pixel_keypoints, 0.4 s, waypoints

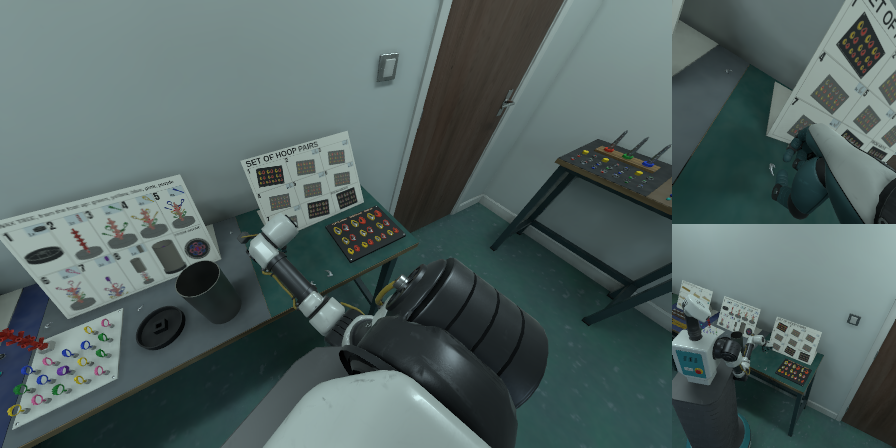R -183 76 788, -1 68 73, -23 -71 66, 4, tips 18 33 107, 18 61 108, 6 43 74, -10 40 66, -21 39 60. Base. Head -48 47. Camera 664, 0 -68 -74

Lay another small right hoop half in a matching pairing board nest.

R442498502447538498450527507t500500500i500500500m500500500r500500500l500500500 B500500500
